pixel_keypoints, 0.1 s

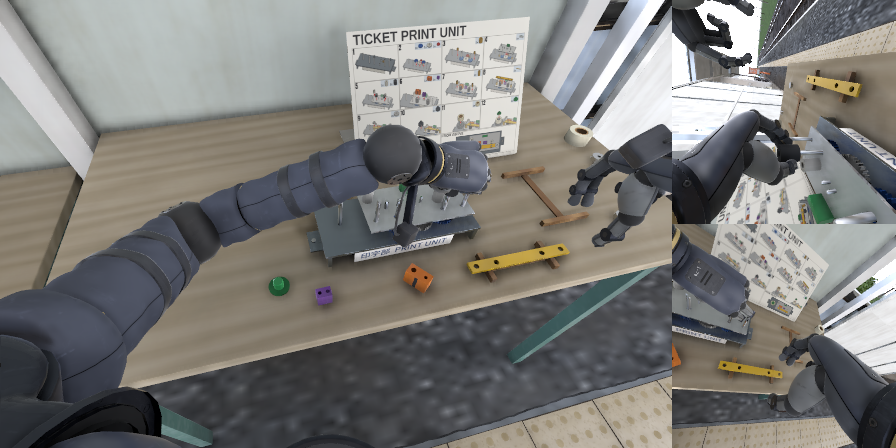R 340 -10 433, 0 63 77, 14 -76 63, 54, tips 15 12 124, 24 81 125, 6 81 125, -10 40 66, -21 39 59. L 210 -70 580, 19 -1 98, -98 -2 19, 21, tips 16 -27 124, 24 -63 125, 6 -65 124, -10 -43 56, -22 -42 51. Base. Head 18 50. Camera 1379, 1 -63 -77

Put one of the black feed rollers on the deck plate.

R823375499762519503743459496t500500500i500500500m500500500r500500499l500500500 L630430510607444505622444511t501482495i498509497m500507497r500500500l501500500
